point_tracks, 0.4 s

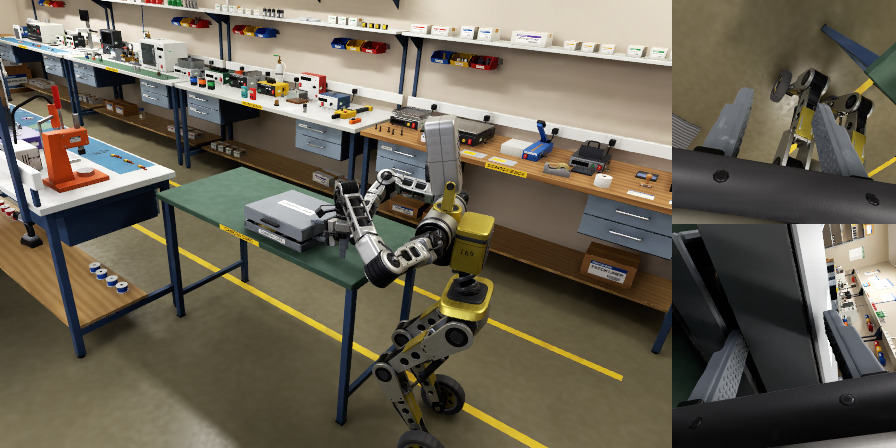R -90 22 2059, -79 -12 60, -7 -96 -28, 65. L 25 85 1569, -5 90 44, 17 -42 89, 51. Base. Camera 1019, 5 -90 -44
0: (336.0, 231.8, 1.987)
1: (314.7, 237.5, 2.071)
2: (313.1, 218.6, 2.047)
10: (344.9, 215.7, 1.517)
11: (344.4, 243.9, 1.601)
12: (340.9, 254.1, 1.538)
base: (0.000, 0.000, 0.000)

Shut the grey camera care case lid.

0: (337.4, 232.1, 1.983)
1: (315.9, 237.8, 2.066)
2: (314.4, 219.0, 2.043)
10: (345.0, 215.7, 1.516)
11: (344.5, 243.9, 1.600)
12: (341.0, 254.1, 1.538)
